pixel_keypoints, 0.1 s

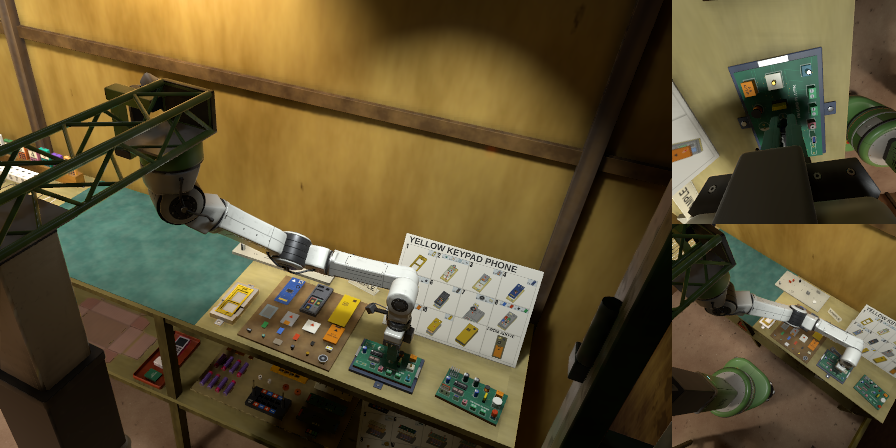R 164 376 1547, -5 82 57, -40 51 -77, 11. Base. Camera 2084, 7 -82 -57

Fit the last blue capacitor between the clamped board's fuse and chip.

R559650505556691502554698507 B500500500
